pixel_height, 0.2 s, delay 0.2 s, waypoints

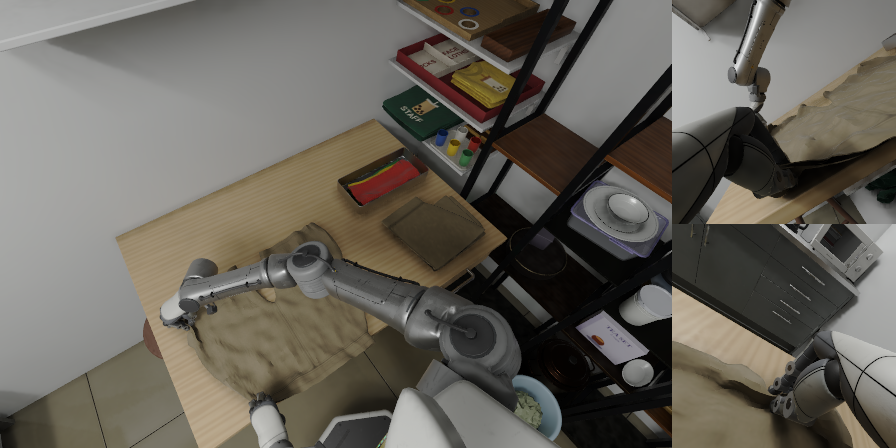R -442 1067 349, -2 100 -1, -89 -3 -45, 0, tips 16 36 135, 27 49 134, 7 54 135, -11 51 132. L -167 1056 139, -25 85 46, 48 53 -71, 0, tips 17 -39 135, 19 -55 135, 8 -52 136, -12 -51 132. Base. Camera 1087, 1 83 56, 100 -2 0

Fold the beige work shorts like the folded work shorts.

R183320045500500500500t504531488i493488494m499494496r500500500 L266398046496511509500t504469487i502517493m498509495r500500500 B500500500
